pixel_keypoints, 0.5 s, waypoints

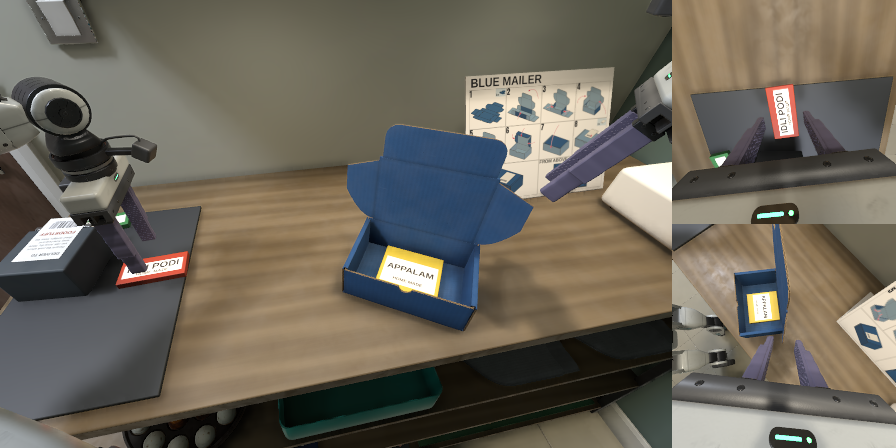R 316 -59 429, -36 54 76, 60 -50 63, 39. L -353 46 547, 0 75 67, 25 65 -72, 71. Base. Head 20 42. Camera 472, 0 -74 -67

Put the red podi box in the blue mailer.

R815336499 L288492571312589565321537558 B500500500
